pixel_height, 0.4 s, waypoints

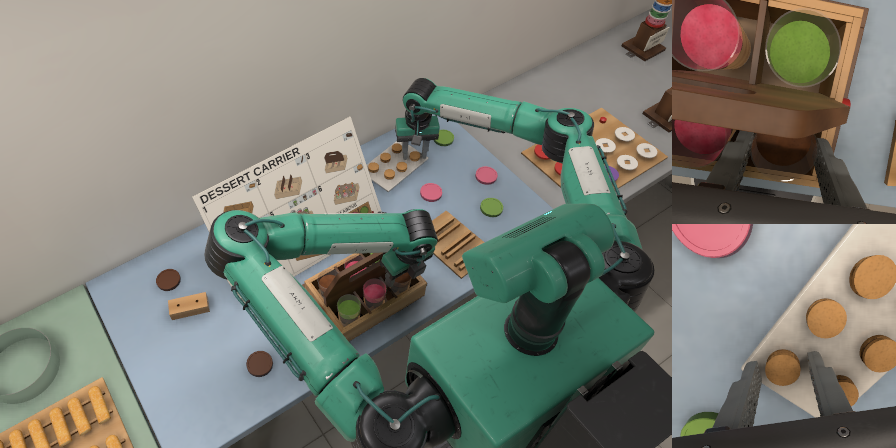R 181 1255 1171, 0 100 -1, -100 0 -5, 42. L 113 1201 744, -9 99 13, 84 1 54, 53. Base. Camera 1280, -2 80 60, 100 3 0

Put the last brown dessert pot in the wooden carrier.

R414153025500500500486 L400275077500500500510 B500500500
